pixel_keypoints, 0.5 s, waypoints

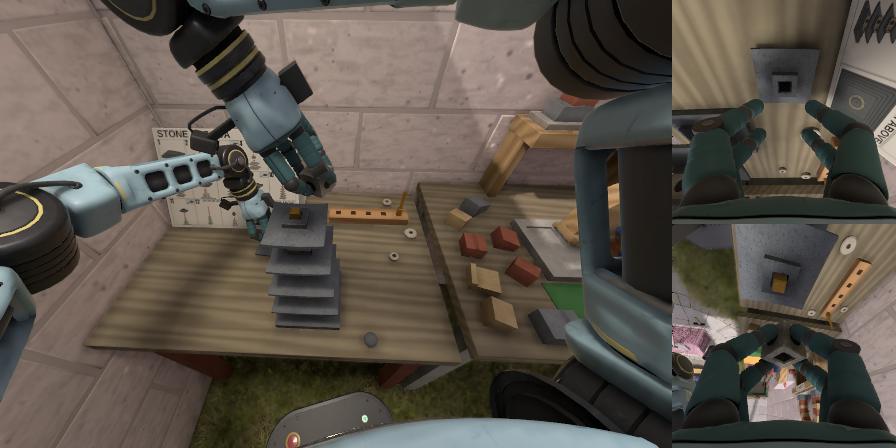R -28 -67 313, 46 53 72, -21 -72 66, 10, tips 19 -13 129, 19 13 130, -19 14 130, -19 -15 129. L -174 18 623, 26 68 69, 10 -73 68, 42, tips 18 29 131, 19 -29 131, -19 -29 131, -19 29 131. Base. Camera 1252, 0 -68 -73

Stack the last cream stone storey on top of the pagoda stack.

R407323419474436505465425477t498514495i503476487m503475487r503525487 L415460500t500500500i500500500m500500500r500500500 B500500500
